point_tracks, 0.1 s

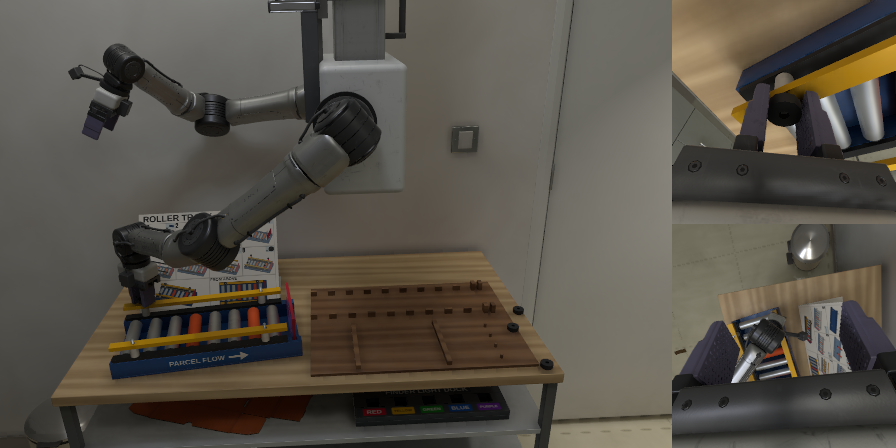R -584 -238 1349, -48 82 31, -3 -37 93, 94. L -508 197 1441, 3 93 38, 88 16 -45, 27. Base. Camera 810, -3 -93 -37
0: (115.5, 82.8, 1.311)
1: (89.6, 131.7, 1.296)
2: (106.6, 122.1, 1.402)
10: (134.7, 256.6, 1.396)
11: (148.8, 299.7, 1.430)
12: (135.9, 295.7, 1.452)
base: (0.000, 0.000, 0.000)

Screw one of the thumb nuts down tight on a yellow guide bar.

0: (115.7, 82.9, 1.311)
1: (89.8, 131.8, 1.296)
2: (106.8, 122.2, 1.402)
10: (135.0, 256.6, 1.395)
11: (144.9, 301.1, 1.424)
12: (140.4, 294.5, 1.457)
